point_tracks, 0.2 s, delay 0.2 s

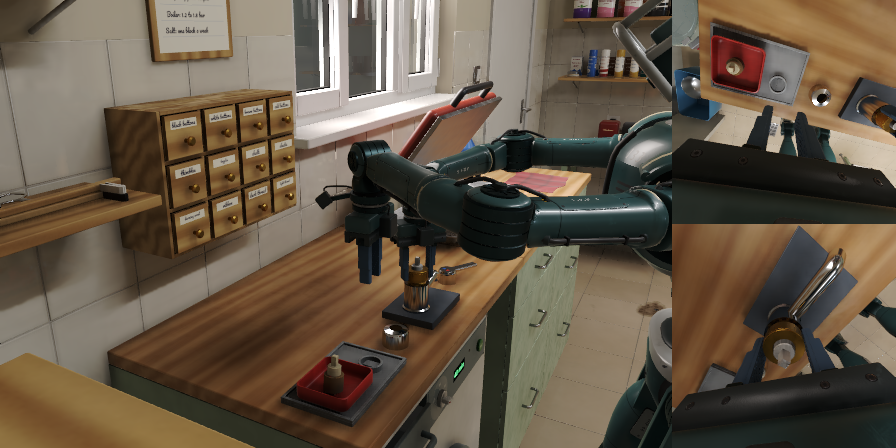R 176 106 1292, 1 95 31, 95 -10 28, 47. L 62 88 1068, 2 95 32, 46 -29 84, 30. Base. Camera 608, -2 -95 -31
0: (417.6, 219.2, 1.255)
1: (401.7, 273.7, 1.283)
2: (429.9, 269.8, 1.301)
10: (369.4, 208.0, 1.029)
11: (375.0, 266.8, 1.089)
12: (363.5, 276.8, 1.047)
base: (0.000, 0.000, 0.000)

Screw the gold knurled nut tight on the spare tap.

0: (417.7, 219.2, 1.255)
1: (404.6, 268.8, 1.309)
2: (427.9, 274.5, 1.277)
10: (369.3, 207.9, 1.030)
11: (375.0, 266.6, 1.089)
12: (363.5, 276.6, 1.047)
